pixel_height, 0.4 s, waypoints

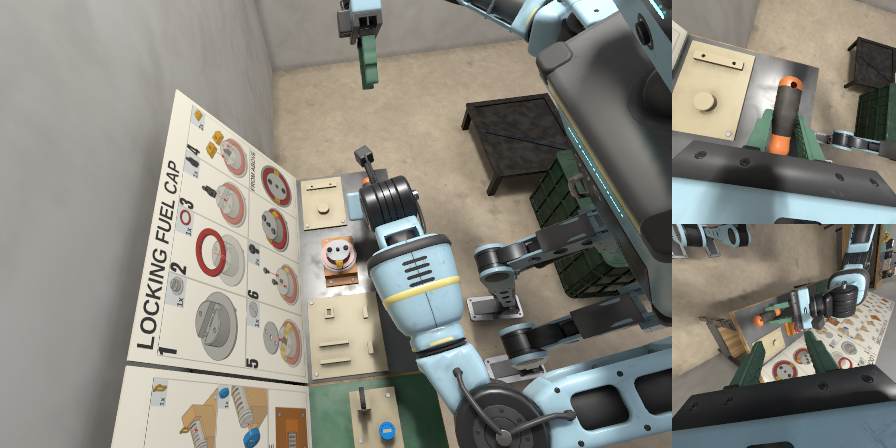R 29 440 567, 7 69 -72, 7 -72 -69, 56. L 32 629 432, -5 82 58, 99 -1 10, 32. Base. Camera 649, -6 85 52, 100 7 0

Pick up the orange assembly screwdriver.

R372098208 L374196055500501500468 B500500500
